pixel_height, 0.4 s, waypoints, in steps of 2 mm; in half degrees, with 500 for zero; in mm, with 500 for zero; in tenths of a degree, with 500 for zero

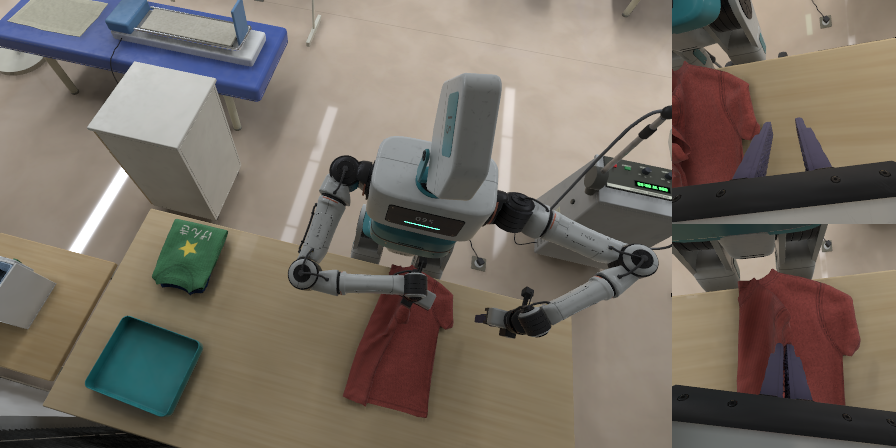R 268 1228 355, 13 98 15, 86 -4 -51, 4. L 506 1221 284, -9 97 23, 97 14 -21, 37. Base. Camera 2100, 2 89 46, 100 -2 0

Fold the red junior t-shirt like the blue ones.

R392290447501494493498 L484320439500500500500 B500500500
